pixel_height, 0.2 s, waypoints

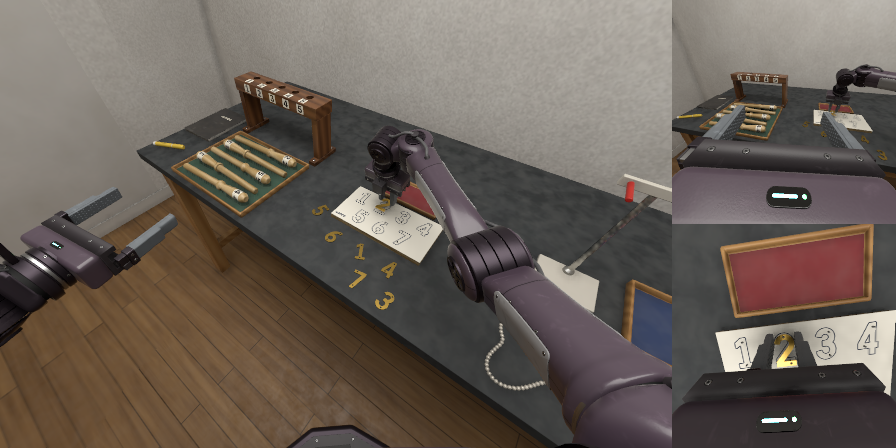R 150 557 596, 17 97 20, 77 -1 -64, 29. L -309 315 311, 42 7 90, 90 8 -43, 110. Camera 598, 0 75 67, 100 0 0

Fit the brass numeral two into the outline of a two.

R387198039500500500496 L138208283500500500500
